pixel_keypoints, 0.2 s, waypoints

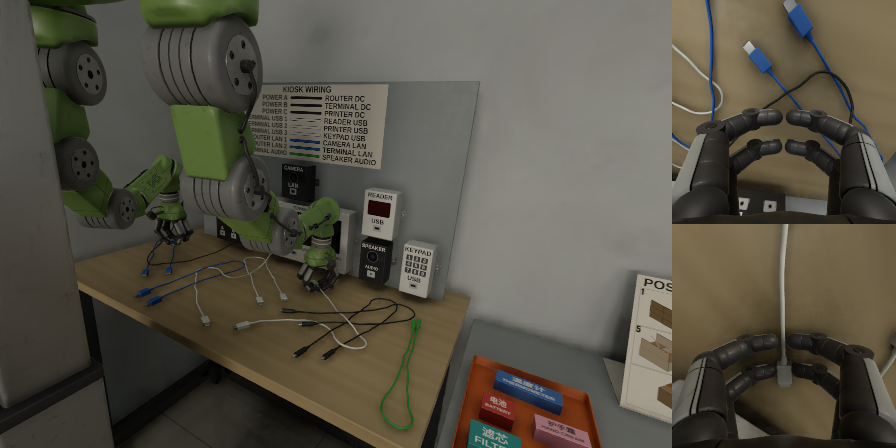R -57 204 1037, -9 94 33, -88 8 -46, 7, tips 18 -13 130, 18 10 130, -18 16 131, -18 -16 131. L -548 67 1127, -4 95 32, -94 -15 31, 3, tips 19 9 130, 18 -9 131, -18 -9 131, -18 9 131. Base. Camera 1336, 6 -96 -28

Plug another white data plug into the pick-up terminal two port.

R484544500483596497478597501t500503501i500496501m500500499r500500499 L335477500338527499341529501t500500500i500499500m500500501r500500500 B500500500
